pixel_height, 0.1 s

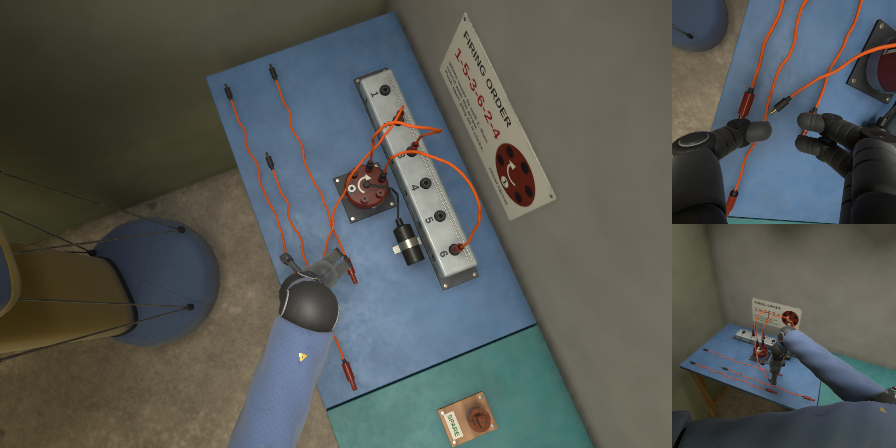R -35 1027 59, 9 98 17, 75 -18 63, 28, tips 0 -26 159, 15 24 160, -15 25 160. Base. Camera 1121, 0 98 18, 100 0 0

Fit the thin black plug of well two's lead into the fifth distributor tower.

R320278087503517505501t500500500i500500500m500501500 B500500500
